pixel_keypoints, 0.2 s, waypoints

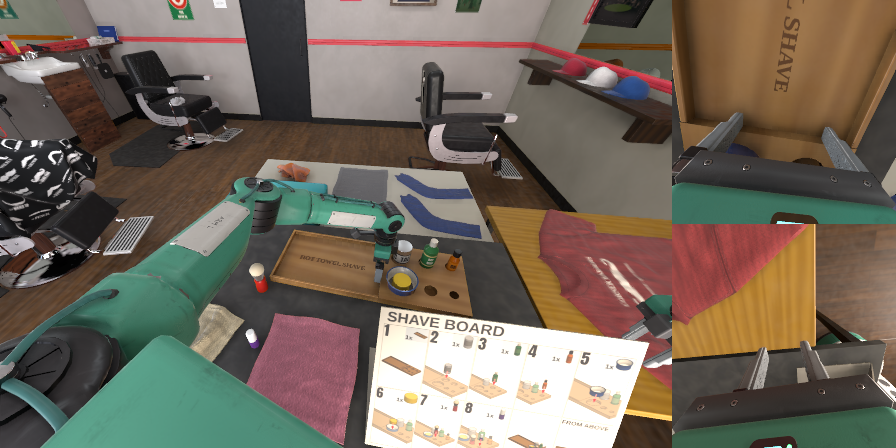R 648 265 543, 1 75 66, -6 66 -75, 45. L 146 138 863, -1 75 66, 23 -64 73, 110. Base. Head 27 41. Camera 697, 0 -75 -66

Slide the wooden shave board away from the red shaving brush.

R851642500790662500815709500 L556526488552541494549589484 B500500500 E499500
